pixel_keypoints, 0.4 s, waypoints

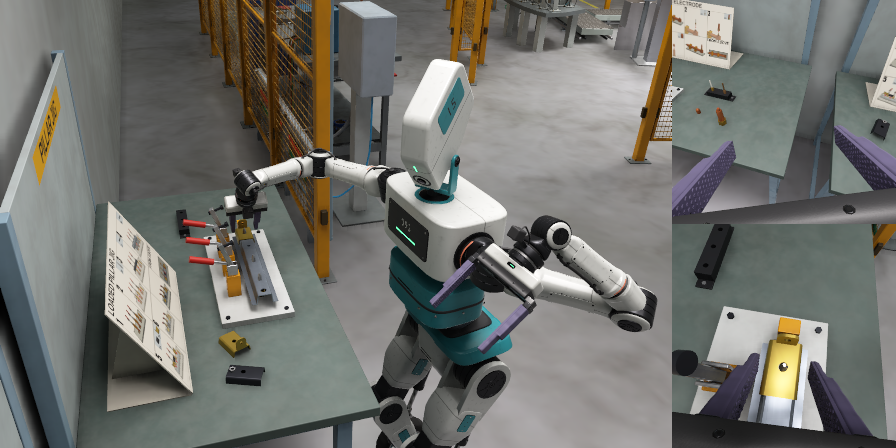R -303 8 2074, -16 50 85, 95 -14 26, 64. L 246 198 1249, -72 70 -4, -57 -56 60, 128. Base. Camera 1130, 1 -87 -49

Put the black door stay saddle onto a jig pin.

R415469461397504458425494465 L664583500 B500500500
